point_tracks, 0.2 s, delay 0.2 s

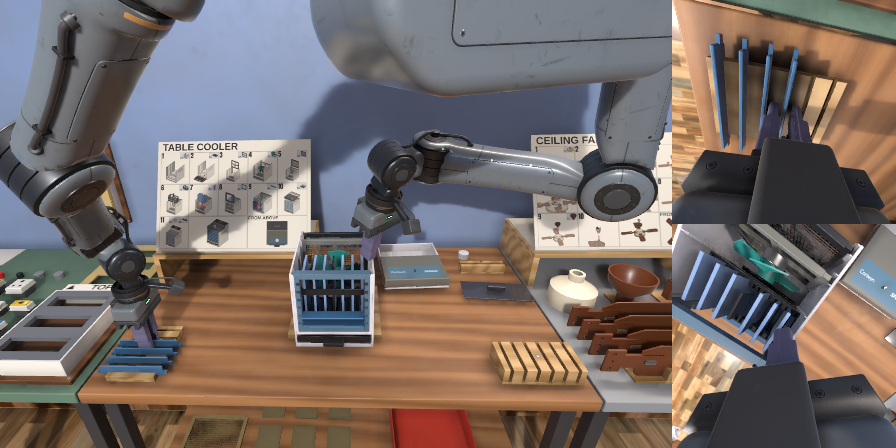R 68 58 789, -15 78 60, 73 -32 60, 0. L -409 255 824, 3 90 44, 4 -45 89, 15. Base. Camera 608, -3 -90 -44
0: (379.9, 204.1, 0.717)
1: (364.0, 252.6, 0.783)
2: (370.5, 249.1, 0.795)
10: (133.2, 295.2, 0.771)
11: (151.7, 334.0, 0.840)
12: (143.9, 345.6, 0.808)
base: (0.000, 0.000, 0.000)

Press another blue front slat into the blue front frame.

0: (380.5, 207.4, 0.719)
1: (364.7, 255.5, 0.786)
2: (371.2, 252.0, 0.797)
10: (132.8, 295.7, 0.770)
11: (149.7, 336.9, 0.832)
12: (145.3, 343.5, 0.814)
